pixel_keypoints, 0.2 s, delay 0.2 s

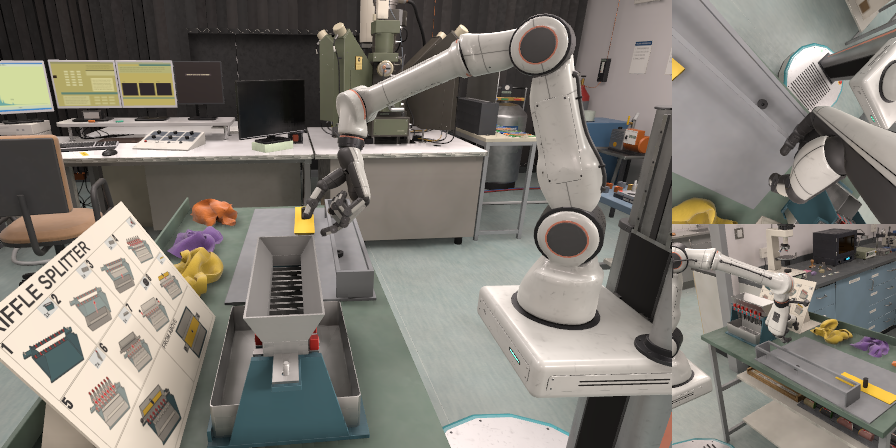R -43 -7 1071, -70 71 -7, 69 69 22, 21, tips 21 37 177, 21 97 178, 9 61 105, -14 57 93, -31 55 84. Base. Camera 509, 1 -94 -35

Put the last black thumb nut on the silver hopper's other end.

R522443510484486527492500516t500500500i501500500m500500500r500500500l500500500
